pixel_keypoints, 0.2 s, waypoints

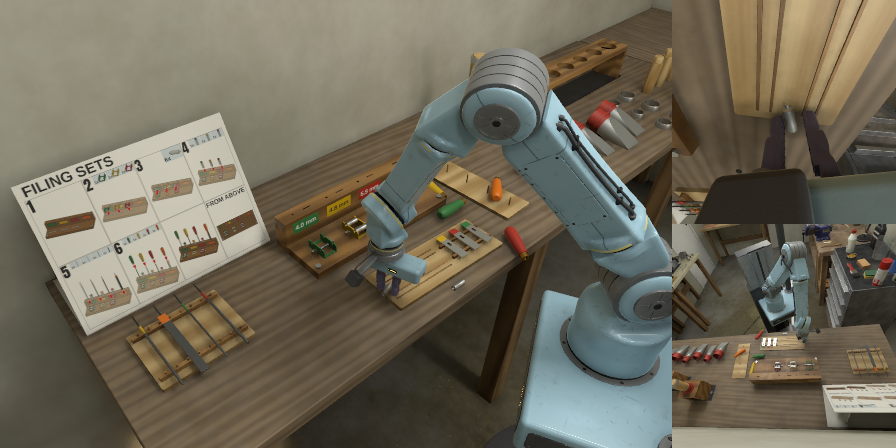R 96 122 1100, 1 78 63, 86 31 -39, 20. Camera 819, -1 -77 -63

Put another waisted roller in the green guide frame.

R550523501543588497551592504
